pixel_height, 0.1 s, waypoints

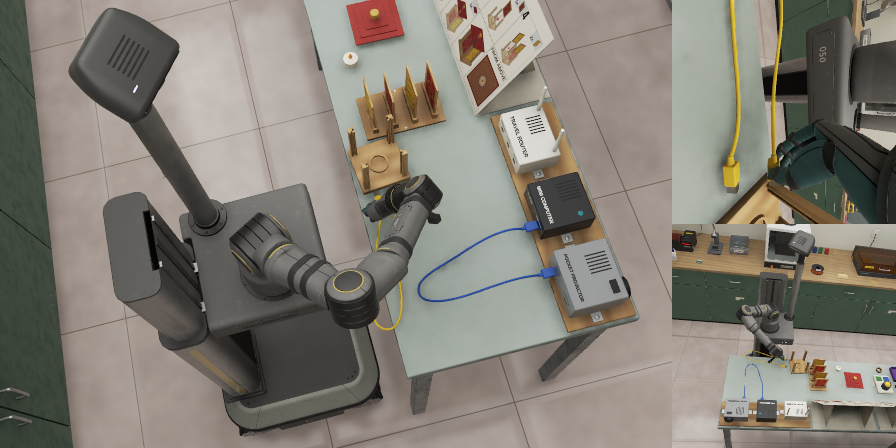R -30 1650 685, -4 81 59, -87 26 -41, 8, tips 12 29 105, 20 50 106, 5 49 105. Base. Camera 1705, -7 93 36, 100 8 0

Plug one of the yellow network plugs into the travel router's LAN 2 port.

R379203055500500500492t502513496i499492498m500495498 B500501500
